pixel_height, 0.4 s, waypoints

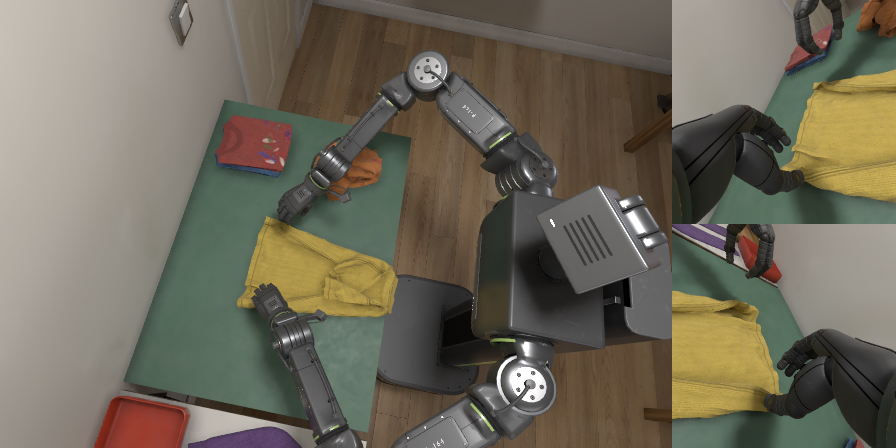R -38 1034 412, -11 99 -8, -83 -14 -55, 32, tips 13 17 104, 17 62 105, 3 62 105, -10 62 102, -23 64 92. L -84 1034 186, -8 99 12, 55 14 -82, 32, tips 13 -17 104, 17 -62 105, 3 -61 105, -11 -62 102, -23 -64 92. Base. Camera 1155, 6 93 36, 100 -7 0

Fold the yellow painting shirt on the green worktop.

R296216121500500500501t500499500i500500500m500500500r500500500l500500500 L274299122500500500500t500501500i500500500m500499500l500501500 B525499500
